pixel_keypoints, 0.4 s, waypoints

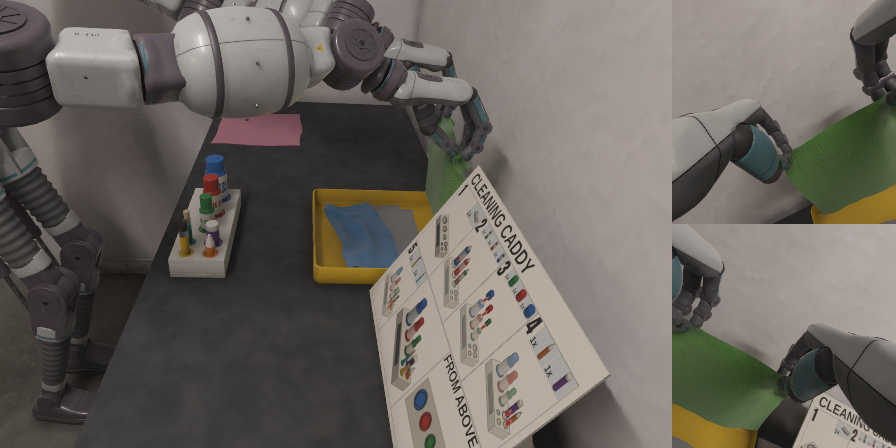R 207 -127 874, 36 77 52, 93 -32 -18, 0, tips 21 54 151, 29 71 153, 6 70 152. L 211 -230 1037, 36 78 51, -93 32 17, 0, tips 25 -51 150, 30 -69 153, 5 -55 151. Base. Camera 611, 6 -84 -54

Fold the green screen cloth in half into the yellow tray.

R600304513612400512623394512t504524489i500483493m500496498 L585257511595342510605337510t500482492i500514494m501504497 B500500500
